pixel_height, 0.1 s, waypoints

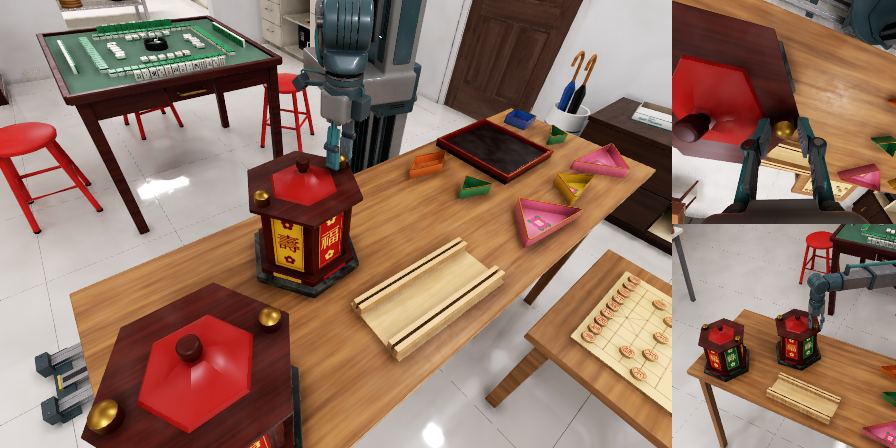R 24 357 566, 0 100 0, 54 0 84, 35. Base. Camera 577, 3 69 72, 100 -5 0

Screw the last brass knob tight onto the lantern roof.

R338155220500378500500 B500500500
